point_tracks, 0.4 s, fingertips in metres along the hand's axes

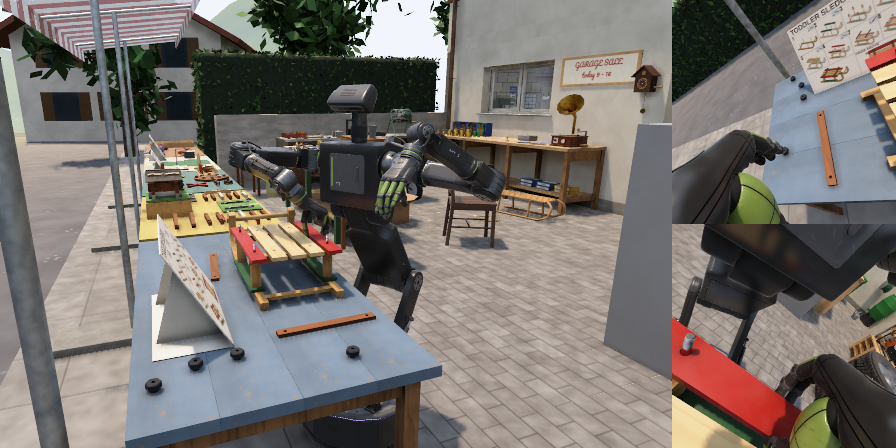R -71 33 1626, 2 97 23, 93 -10 35, 40, tips 15 16 124, 24 71 125, 6 71 125, -10 42 56, -22 42 51. L 159 -49 1301, 0 97 26, 69 -19 70, 96, tips 15 12 123, 21 -106 124, 4 -106 125, -13 -107 122, -28 -104 102. Base. Camera 592, 0 -97 -25
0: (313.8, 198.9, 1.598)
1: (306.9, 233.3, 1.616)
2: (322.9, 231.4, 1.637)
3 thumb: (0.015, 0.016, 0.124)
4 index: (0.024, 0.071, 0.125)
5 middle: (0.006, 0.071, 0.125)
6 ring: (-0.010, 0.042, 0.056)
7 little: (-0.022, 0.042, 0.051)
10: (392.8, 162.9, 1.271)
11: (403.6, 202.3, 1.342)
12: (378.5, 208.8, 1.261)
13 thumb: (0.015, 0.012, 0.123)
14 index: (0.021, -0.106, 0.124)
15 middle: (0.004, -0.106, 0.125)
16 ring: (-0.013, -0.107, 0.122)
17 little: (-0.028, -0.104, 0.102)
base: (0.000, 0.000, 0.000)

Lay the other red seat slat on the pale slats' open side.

0: (313.7, 199.0, 1.598)
1: (304.7, 233.8, 1.613)
2: (324.7, 231.4, 1.640)
3 thumb: (0.015, 0.008, 0.124)
4 index: (0.024, 0.080, 0.125)
5 middle: (0.006, 0.080, 0.126)
6 ring: (-0.010, 0.041, 0.058)
7 little: (-0.021, 0.041, 0.052)
10: (392.8, 162.8, 1.271)
11: (403.6, 202.2, 1.342)
12: (378.5, 208.8, 1.261)
